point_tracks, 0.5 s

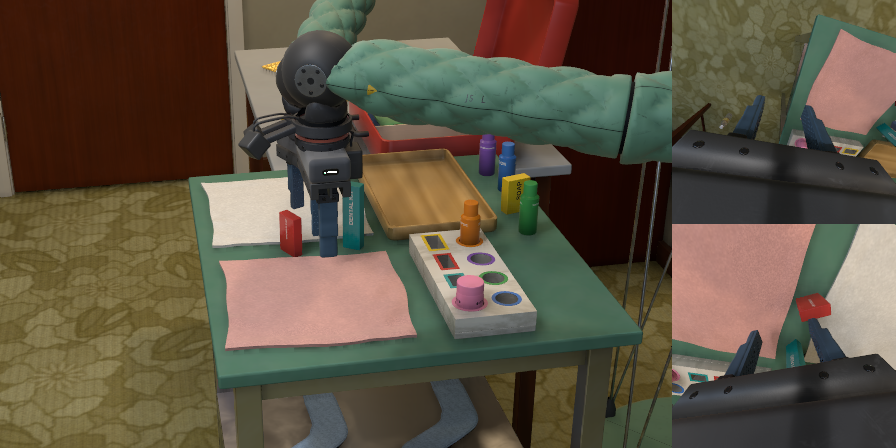R -39 -25 1714, 2 90 43, -57 -34 75, 63. L -14 14 1350, 2 90 43, -17 -42 89, 50. Camera 805, -1 -90 -43
0: (307.1, 133.4, 1.663)
1: (324.5, 216.0, 1.684)
2: (294.6, 198.1, 1.745)
10: (321.3, 141.9, 1.298)
11: (318.7, 222.8, 1.381)
12: (328.2, 247.6, 1.319)

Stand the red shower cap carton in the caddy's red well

0: (285.3, 128.5, 1.691)
1: (302.6, 209.3, 1.714)
2: (273.0, 192.7, 1.772)
10: (321.2, 141.8, 1.298)
11: (318.7, 222.7, 1.381)
12: (328.2, 247.5, 1.319)
